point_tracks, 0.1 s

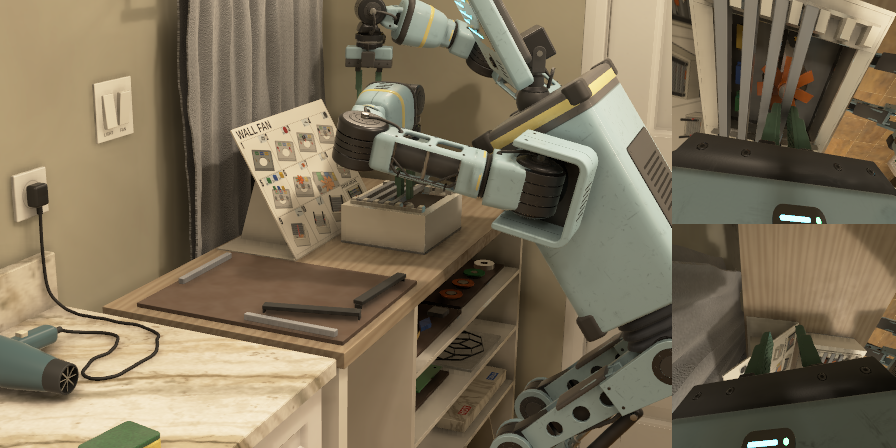R 79 -311 2608, -1 96 29, 99 4 -10, 32. L 152 -69 2355, 2 95 31, 89 12 -44, 11. Base. Camera 706, 0 -96 -28
0: (368.4, 45.9, 2.573)
1: (356.6, 95.0, 2.610)
2: (378.1, 95.7, 2.605)
10: (404.0, 138.7, 2.318)
11: (410.5, 192.6, 2.349)
12: (397.7, 191.1, 2.362)
base: (0.000, 0.000, 0.000)

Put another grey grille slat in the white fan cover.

0: (368.2, 45.8, 2.573)
1: (356.4, 95.0, 2.610)
2: (377.9, 95.7, 2.605)
10: (404.4, 139.7, 2.322)
11: (408.3, 193.6, 2.352)
12: (400.0, 192.7, 2.361)
